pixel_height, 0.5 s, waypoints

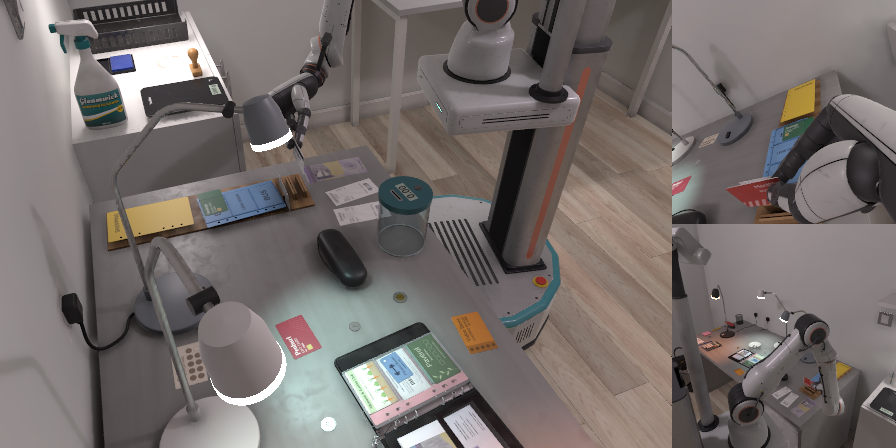R -103 702 1098, 20 44 -87, -98 5 -20, 0, tips 21 58 176, 23 74 178, 9 62 90, -14 58 81, -31 59 73. Base. Camera 809, 0 66 75, 100 1 0

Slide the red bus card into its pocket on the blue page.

R287140105505495480500t501509497i502490497m500502499r500502499l500500499 B500500500
